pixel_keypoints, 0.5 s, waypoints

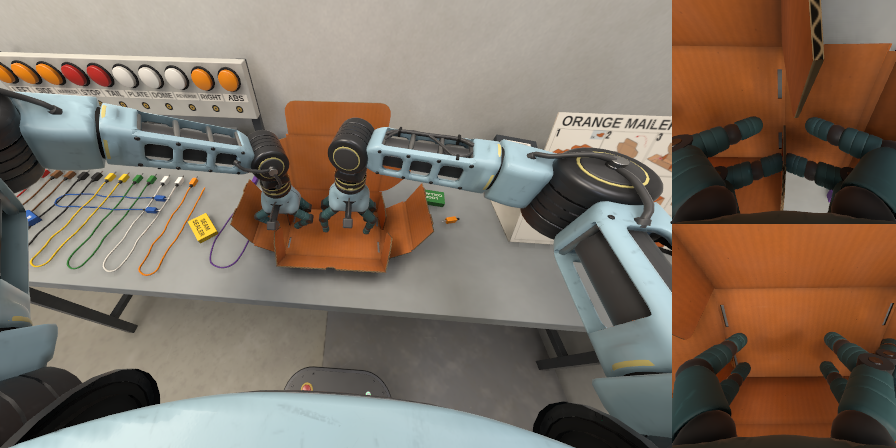R 27 -3 555, 0 56 83, -100 -5 4, 79, tips 19 -46 130, 19 50 131, -19 50 131, -19 -47 130. L -122 -5 593, 1 53 85, -100 -5 4, 36, tips 19 26 110, 19 -27 111, -19 -7 104, -19 7 104. Base. Head 4 53. Camera 501, 0 -60 -80

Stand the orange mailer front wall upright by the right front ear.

R558463333559516372533514370t500519482i500477480m500476480r500519483 L443453506442496505463497505t500500500i500500500m500507496r500492495 B500500500 E500500
